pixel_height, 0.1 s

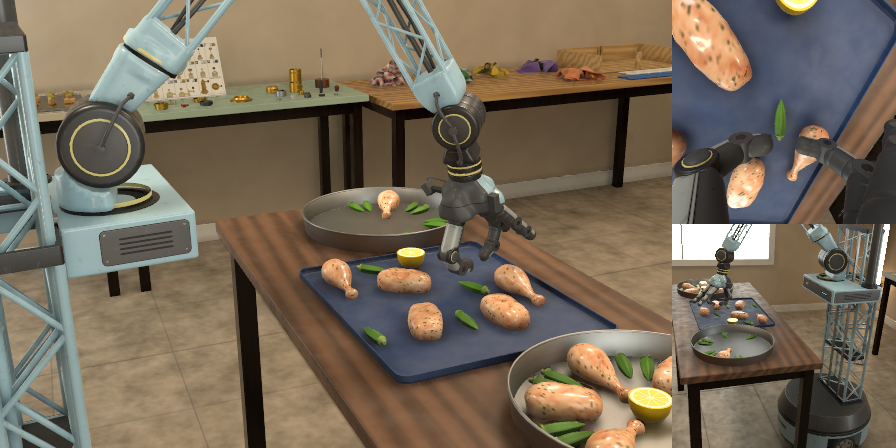R 240 543 1398, 15 98 12, 74 -19 65, 25, tips 0 -25 158, 30 125 157, 0 23 160, -30 123 158. Base. Camera 604, -1 31 95, 100 3 0

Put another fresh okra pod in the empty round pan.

R475268050500497500499t500501500i500500500m500499500r500502498 B500500500
